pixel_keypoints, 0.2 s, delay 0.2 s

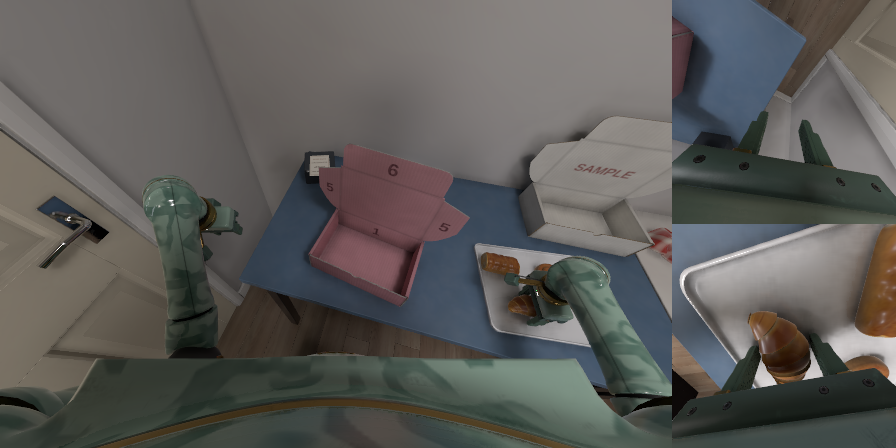R 528 229 614, 20 59 78, 18 -81 56, 69. L -281 17 584, -1 26 96, -100 2 -1, 44. Base. Head 0 55. Camera 653, 0 -57 -82

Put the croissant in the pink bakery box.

R714600500694647504686601496 B500500500 E500500
